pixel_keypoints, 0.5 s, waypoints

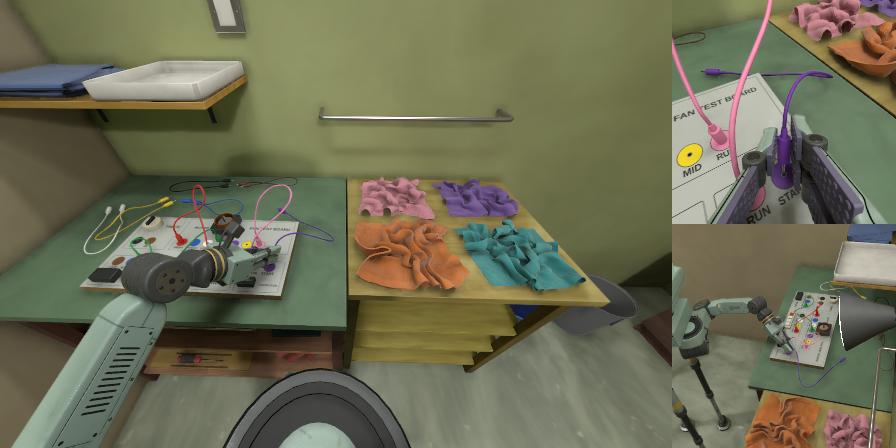R -167 72 566, 43 -4 90, 84 38 -39, 13. Base. Camera 512, 0 -73 -69

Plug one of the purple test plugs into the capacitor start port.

R393558506430542503437548508 B500500500
